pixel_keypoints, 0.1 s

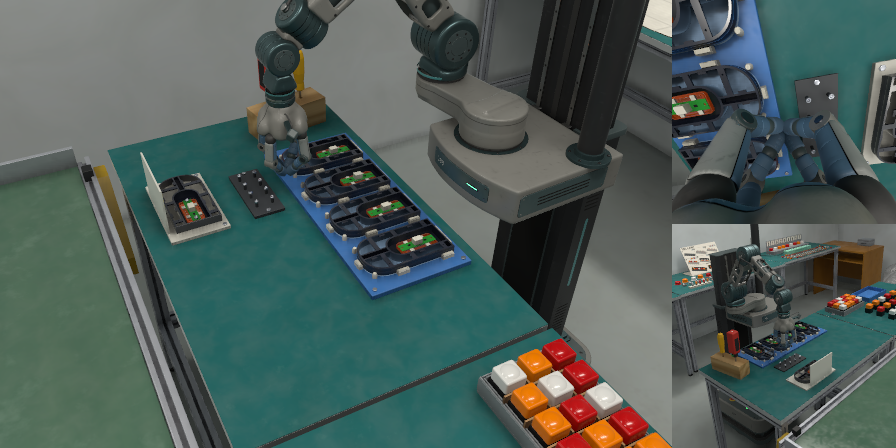R -110 -123 1447, 1 78 62, -88 -29 38, 6, tips 0 -13 155, 11 0 154, 0 12 155, -10 0 154. Base. Camera 1675, -1 -78 -62

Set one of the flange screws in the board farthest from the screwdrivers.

R433352484445428484431424484t500496502i506500503m500505503r493500503 B500500500
